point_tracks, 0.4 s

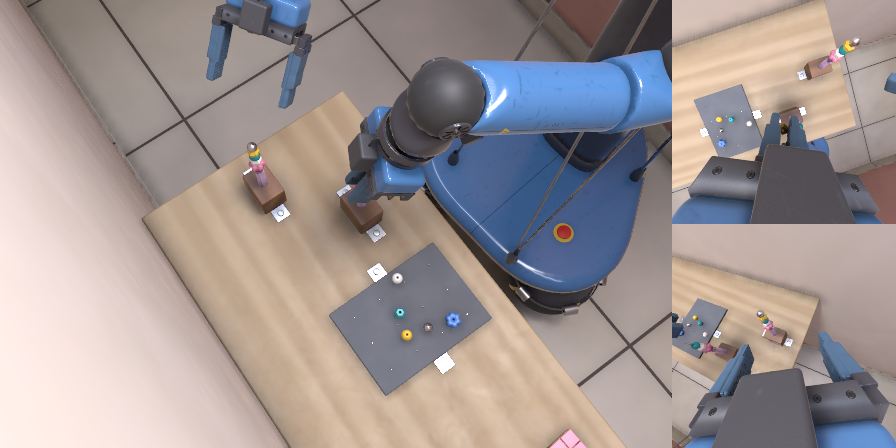R -112 -185 914, -27 83 50, -92 -38 14, 94. L 30 -47 872, -34 34 88, -11 -94 32, 14. Base. Camera 1002, -2 -31 -95
0: (270.0, -8.6, 0.854)
1: (289.3, 97.4, 0.906)
2: (211.3, 67.1, 0.922)
10: (399.5, 144.0, 0.767)
11: (357.3, 173.4, 0.878)
12: (360.6, 198.3, 0.867)
base: (0.000, 0.000, 0.000)

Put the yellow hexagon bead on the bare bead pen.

0: (270.0, -8.6, 0.854)
1: (289.3, 97.3, 0.906)
2: (211.3, 67.0, 0.922)
10: (396.8, 120.3, 0.770)
11: (356.4, 156.3, 0.880)
12: (358.0, 171.1, 0.873)
